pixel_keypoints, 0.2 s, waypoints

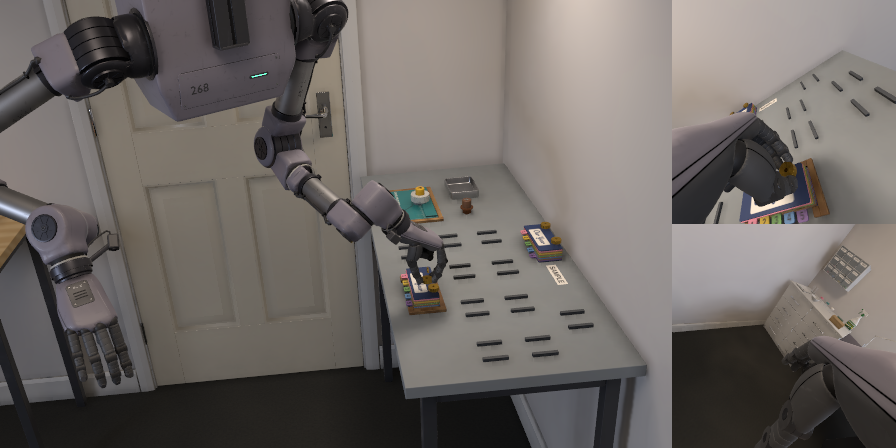R -365 213 1168, 8 89 45, 53 34 -78, 96, tips 15 -12 123, 26 105 124, 5 106 125, -16 106 122, -40 102 103. L 200 117 1583, 7 90 44, -96 18 -21, 16, tips 15 -31 124, 22 -62 125, 5 -62 125, -12 -43 56, -28 -40 51. Base. Camera 1709, -8 -89 -45

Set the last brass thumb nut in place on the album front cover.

R259600500 L585493524583567523590562524t503477492i499512496m500510496r500501500l500500500 B500500500
